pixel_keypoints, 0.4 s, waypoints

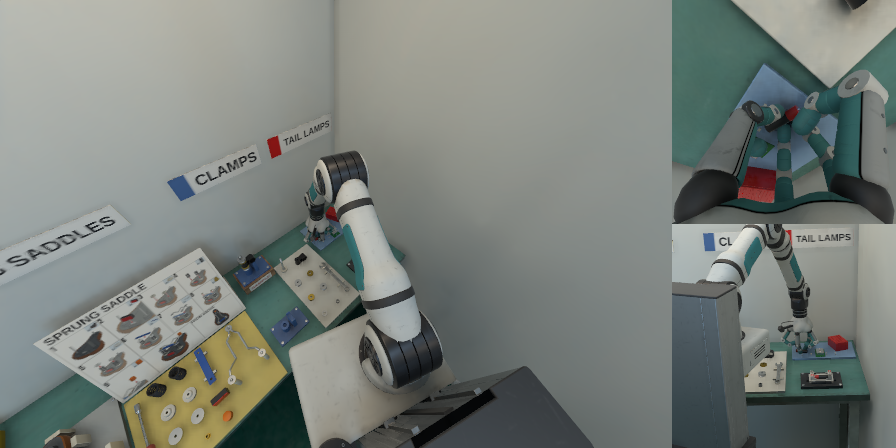R -83 63 1079, 0 64 77, -47 -68 57, 15, tips 0 -13 147, 26 -9 108, 10 14 147, -10 14 147, -26 -9 109. Base. Camera 1738, 0 -65 -76

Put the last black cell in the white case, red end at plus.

R480492491483519495480514488t500502499i501500500m500499500r501499500l500500500 B500500500
